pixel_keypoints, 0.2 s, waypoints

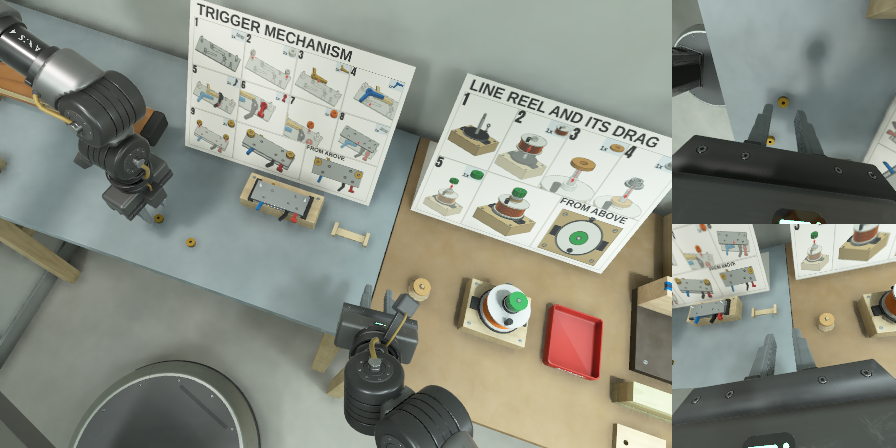R 68 117 722, 11 -41 91, 97 24 -1, 24. L -349 -29 850, -10 40 91, 51 -76 39, 31. Base. Camera 843, 9 -41 -91

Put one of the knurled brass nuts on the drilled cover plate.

R538677500 L298435512327466510310495510 B500500500
